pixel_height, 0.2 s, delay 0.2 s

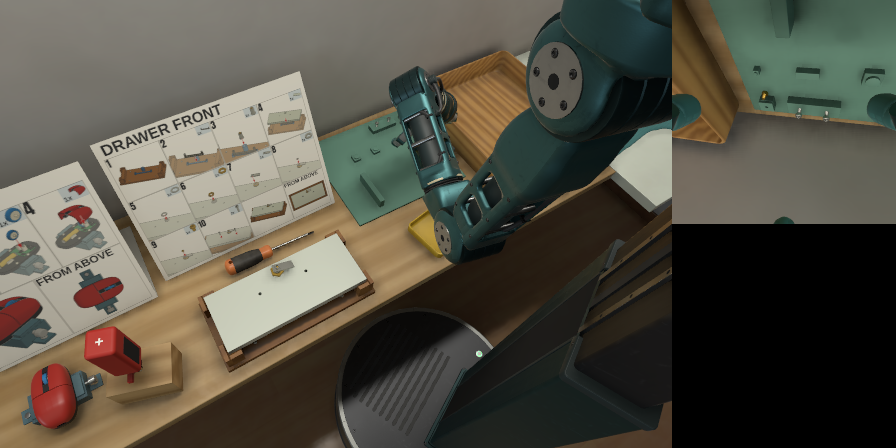R 196 706 732, -8 80 60, -99 -12 2, 122, tips 0 -69 152, 60 35 153, -60 35 152. Base. Camera 831, 2 85 53, 100 -3 0

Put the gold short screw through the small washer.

R413115125504512522471t500510500i485491500m516490500 B500500500
